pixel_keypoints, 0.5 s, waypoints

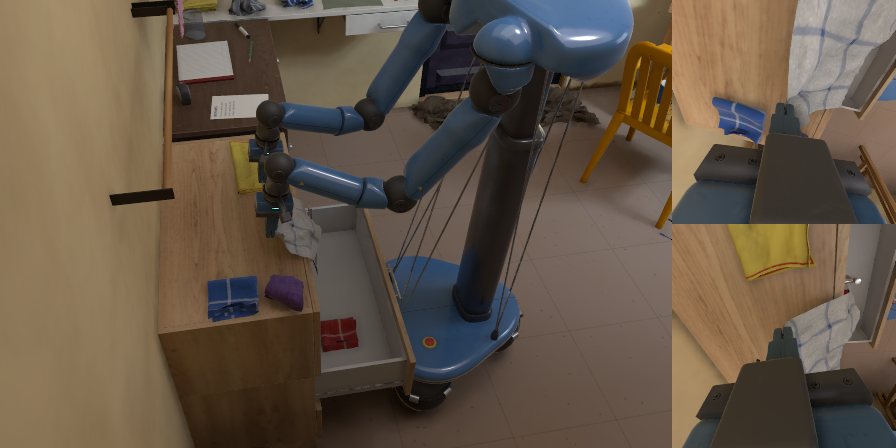R -216 -138 1840, -17 72 68, 97 0 24, 2. L -178 20 1694, -17 72 67, 97 0 24, 1. Base. Camera 2124, 1 -71 -71

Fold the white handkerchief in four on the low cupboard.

R428382502420431501430431502 L436462501438511501427511500 B500500500
